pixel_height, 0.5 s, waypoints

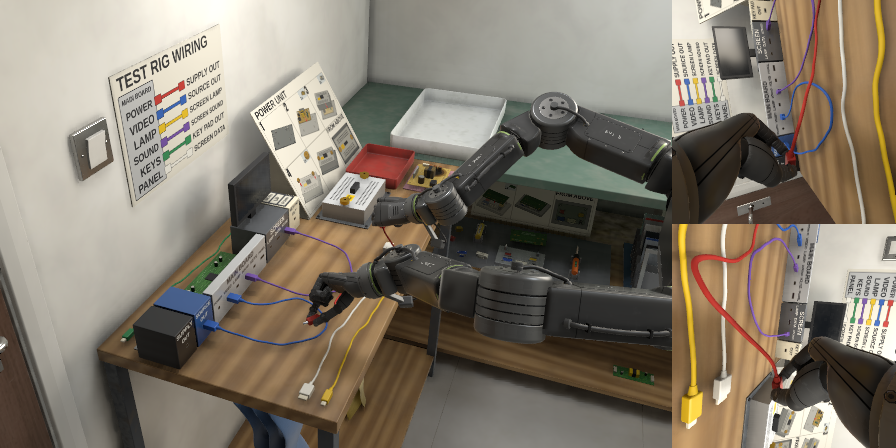R 109 774 1255, -14 64 76, -99 -6 -13, 3, tips 11 28 105, 13 48 106, 5 38 54, -8 35 48, -18 35 44. L -33 774 925, -64 64 -43, 59 6 -81, 3, tips 11 -28 105, 13 -48 106, 5 -38 54, -8 -35 48, -18 -35 44. Base. Camera 851, 0 53 85, 100 -1 0

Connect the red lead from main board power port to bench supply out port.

R369236091500448500497t502515495i502486495m500500500r500500500l500500499 L322305089499548499497t502485495i503515494m500500499r500500500l500500500 B500500500
